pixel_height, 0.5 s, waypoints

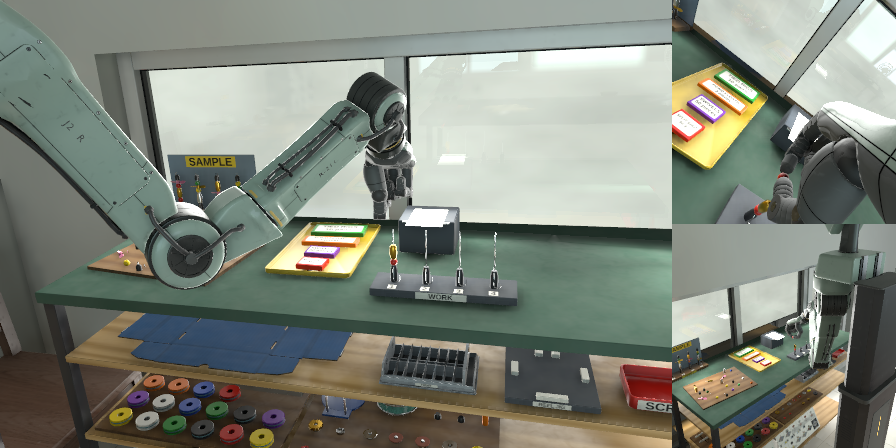R 68 323 973, 1 100 6, 27 -6 96, 0, tips 22 42 129, 24 68 131, 8 53 80, -14 50 72. Base. Camera 466, -2 32 95, 100 6 0

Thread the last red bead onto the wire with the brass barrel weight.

R392217141499502499500t500502499i501497498m500500500r500499501 B500500500
